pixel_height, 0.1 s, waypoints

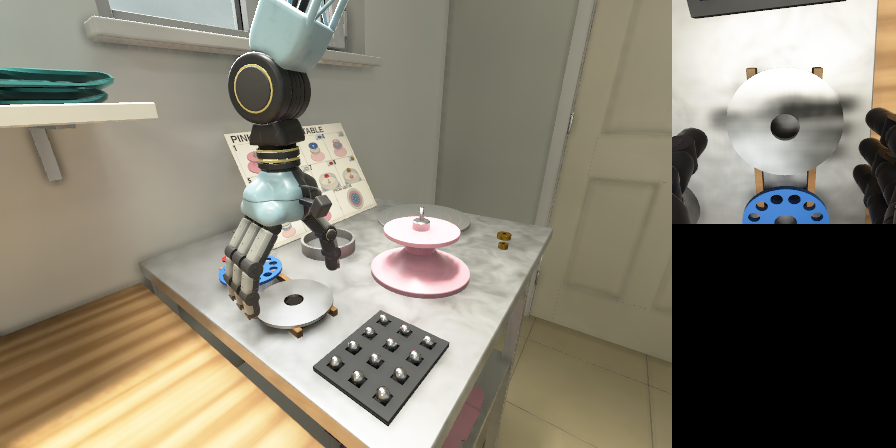R -84 253 439, 0 100 0, -78 0 -63, 143, tips 0 -84 176, 30 82 178, 0 82 178, -30 82 178. Base. Camera 315, -2 35 93, 100 4 0

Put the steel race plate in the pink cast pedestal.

R292287039500499500500t500500500i500501500m500501500r500501500 B500500500
